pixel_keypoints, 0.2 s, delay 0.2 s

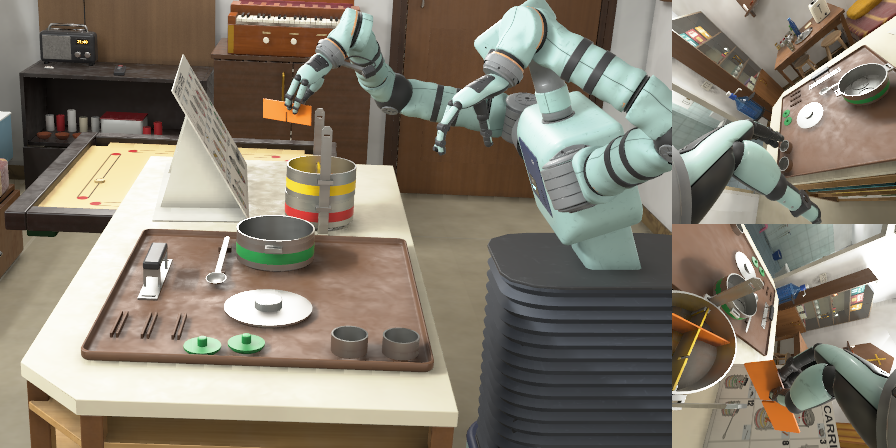R -85 -237 1960, -47 78 42, -51 14 -85, 0, tips 13 33 103, 21 43 104, 6 43 105. L 205 -128 1544, -5 95 32, 86 -13 50, 81, tips 13 10 103, 18 -89 104, 3 -90 105. Base. Camera 640, 5 -94 -33

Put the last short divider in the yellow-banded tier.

R500254502474331497471333493t504523488i496490495m498488493 L633268500 B500500500
